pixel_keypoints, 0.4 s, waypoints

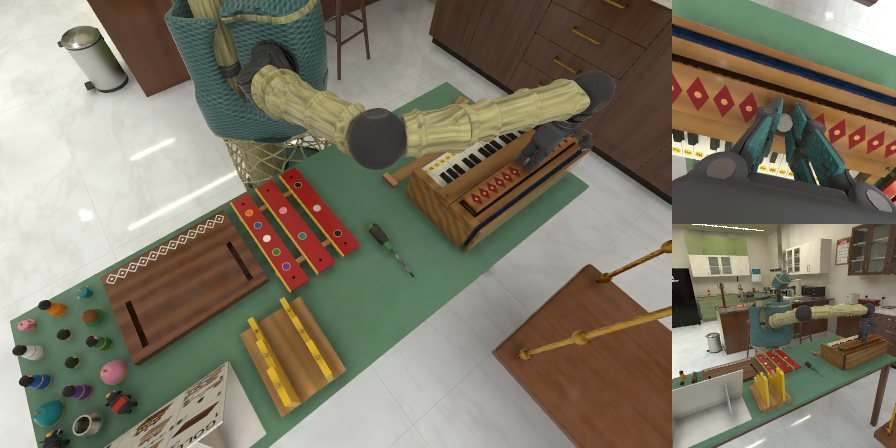R 536 -178 905, -3 45 89, -81 51 -29, 16. Base. Camera 890, -1 -49 -87

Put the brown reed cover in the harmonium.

R717364508691404506686410511
